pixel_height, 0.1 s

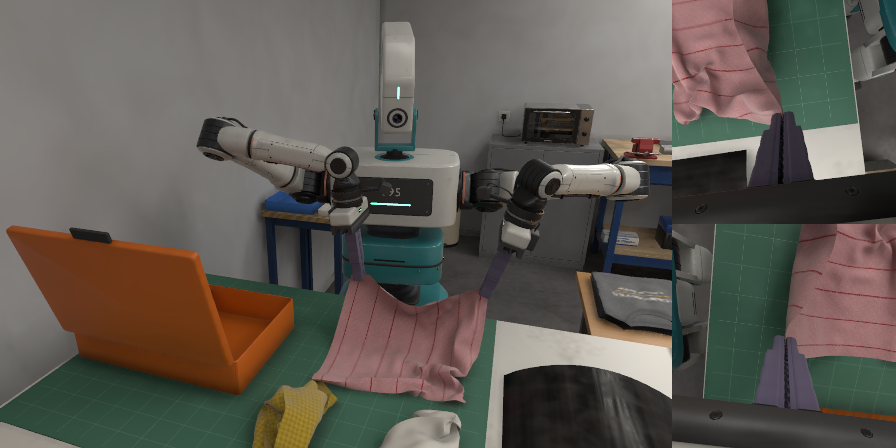R 46 490 1006, 14 99 -5, -34 0 -94, 2. L 310 488 916, -27 96 10, 33 -1 94, 2. Base. Camera 629, 0 34 94, 100 1 0

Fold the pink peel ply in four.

R354267161500500499498 L487285162500501500499 B500500500
